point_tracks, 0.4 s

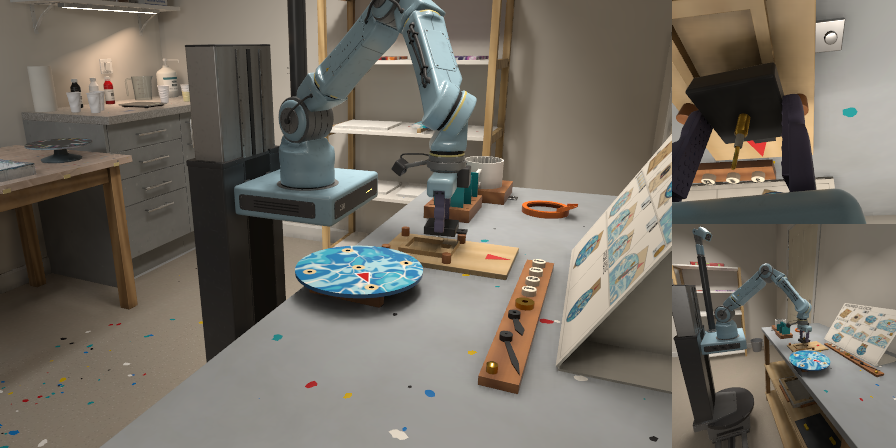R 202 -15 1033, 2 95 30, 32 -29 90, 55. Base. Camera 364, -1 -95 -30
0: (445.9, 150.8, 0.997)
1: (440.2, 220.5, 1.000)
2: (446.2, 209.4, 1.067)
base: (0.000, 0.000, 0.000)

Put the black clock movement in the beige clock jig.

0: (430.7, 157.0, 0.995)
1: (423.6, 225.9, 1.003)
2: (433.4, 216.1, 1.059)
